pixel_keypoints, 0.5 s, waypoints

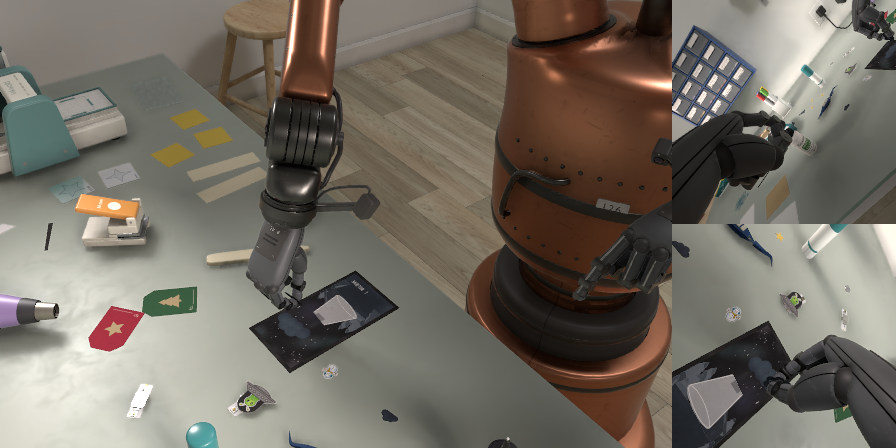R -49 87 842, 23 55 80, -61 72 -32, 0, tips 13 39 103, 14 49 104, 5 37 54, -8 35 48. L 286 69 694, -27 85 45, 78 -8 62, 0, tips 28 -66 80, 24 -92 102, 4 -34 54, -8 -31 49. Camera 643, 0 -78 -63

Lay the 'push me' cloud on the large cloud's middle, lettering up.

R423561512460622511450640511t500501500i500498500m500500500r500500500 L838446500t500500500i500500500m500500500r500500500
